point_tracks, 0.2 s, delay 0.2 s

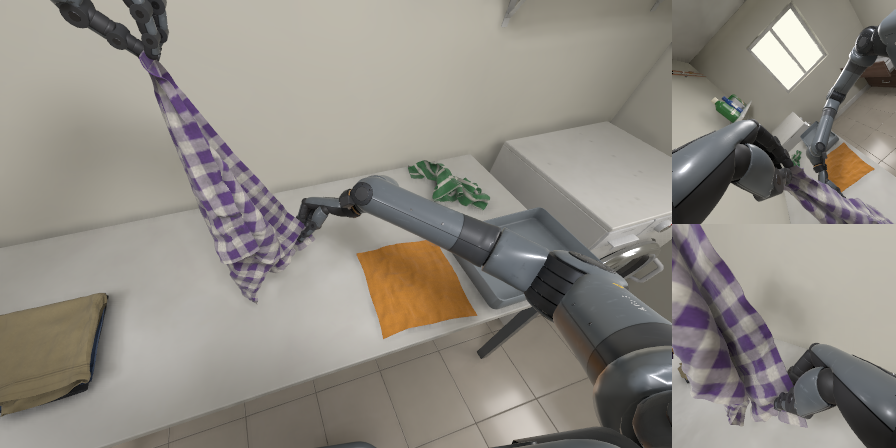R -87 26 704, -54 80 26, -65 -59 48, 0, tips 15 40 125, 24 49 125, 6 50 125, -13 48 121. L -217 -198 325, 23 53 82, -94 32 6, 0, tips 17 -45 121, 24 -57 124, 6 -57 124, -13 -53 121. Base. Head -7 49. Camera 1597, 0 -66 -75
0: (325.2, 192.4, 0.673)
1: (301.4, 236.3, 0.699)
2: (296.4, 231.3, 0.709)
3: (0.015, 0.040, 0.125)
4: (0.024, 0.049, 0.125)
5: (0.006, 0.050, 0.125)
6: (-0.013, 0.048, 0.121)
10: (19.5, -112.9, 0.227)
11: (131.6, 48.6, 0.326)
12: (147.9, 42.1, 0.324)
13: (0.017, -0.045, 0.121)
14: (0.024, -0.057, 0.124)
15: (0.006, -0.057, 0.124)
16: (-0.013, -0.053, 0.121)
base: (0.000, 0.000, 0.000)
head: (-0.119, 0.849)

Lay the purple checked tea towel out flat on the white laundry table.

0: (335.6, 177.2, 0.643)
1: (308.1, 220.7, 0.680)
2: (303.7, 215.1, 0.690)
3: (0.021, 0.073, 0.110)
4: (0.022, 0.031, 0.116)
5: (0.006, 0.040, 0.120)
10: (-61.0, -104.1, 0.221)
11: (80.0, 52.5, 0.326)
12: (96.2, 46.3, 0.324)
13: (0.020, -0.064, 0.112)
14: (0.023, -0.042, 0.118)
15: (0.006, -0.051, 0.121)
16: (-0.013, -0.054, 0.121)
